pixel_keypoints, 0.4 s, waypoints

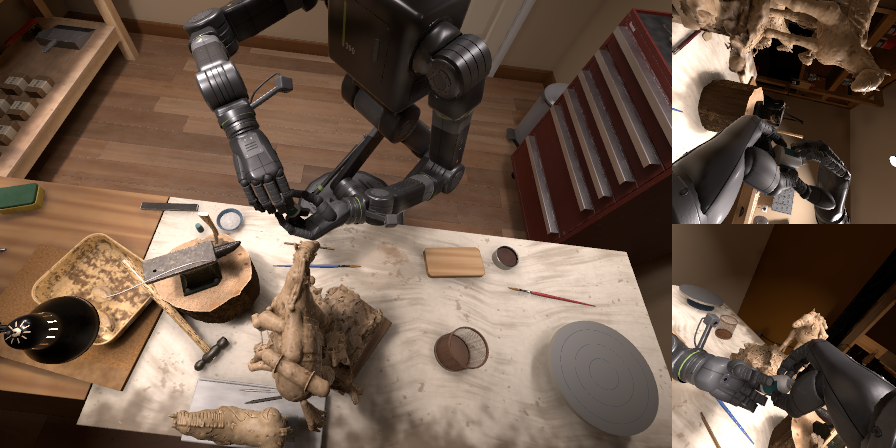R -100 -46 622, 23 69 68, 37 59 -72, 22, tips 15 27 124, 21 64 125, 4 64 126, -12 57 122, -28 59 109. L -94 -37 636, -72 -45 -53, 55 -84 -2, 21, tips 15 -22 124, 15 -73 125, 6 -43 73, -10 -40 67, -22 -39 59. Camera 785, 6 -47 -88

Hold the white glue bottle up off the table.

R424384502446458494449468512t503518495i499488496m500493498r500498500l500498500 L495510499456459499446481499t500495500i500504500m500500502r500501499l500501500
